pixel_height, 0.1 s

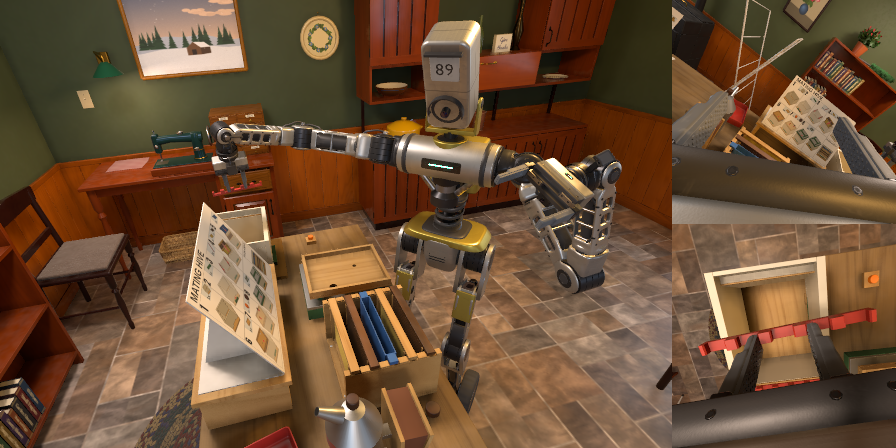R -380 518 1169, -2 98 21, 95 -5 31, 47. L 343 338 630, -92 7 -38, -38 -39 84, 110. Base. Camera 826, -3 51 86, 100 5 0

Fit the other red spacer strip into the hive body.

R235191272501507500490 L521199488 B500500500
